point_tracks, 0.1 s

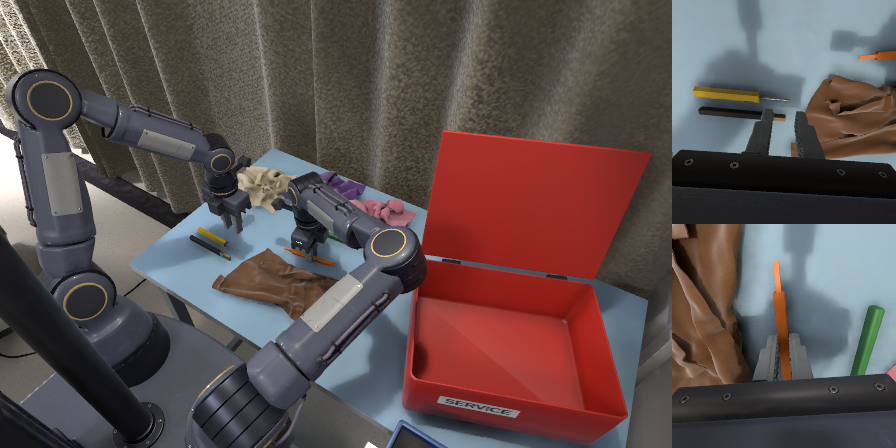R -64 80 1110, 0 70 72, 39 -66 64, 11. L -258 5 1074, 0 69 72, 85 39 -37, 24. Base. Camera 868, 0 -70 -72
0: (308.2, 221.6, 1.024)
1: (307.6, 258.2, 1.100)
2: (312.8, 249.8, 1.120)
10: (223.4, 188.9, 0.987)
11: (238.8, 228.2, 1.066)
12: (225.6, 221.4, 1.082)
base: (0.000, 0.000, 0.000)

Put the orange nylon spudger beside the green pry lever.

0: (308.2, 221.3, 1.023)
1: (307.9, 257.6, 1.100)
2: (312.6, 249.8, 1.118)
10: (223.4, 188.9, 0.987)
11: (238.8, 228.2, 1.066)
12: (225.5, 221.5, 1.082)
